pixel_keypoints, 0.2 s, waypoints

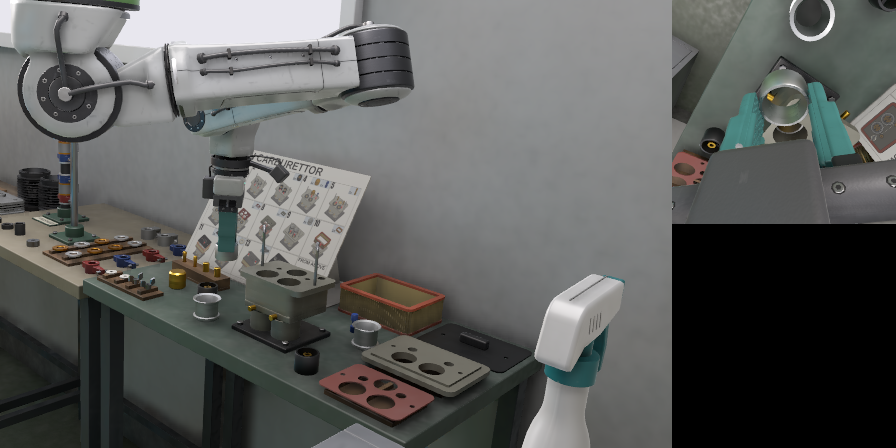R -193 31 1223, -8 97 24, -8 -25 96, 39. Base. Camera 1306, 8 -97 -24

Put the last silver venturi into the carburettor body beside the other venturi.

R419429477415536481416525474 B500500500
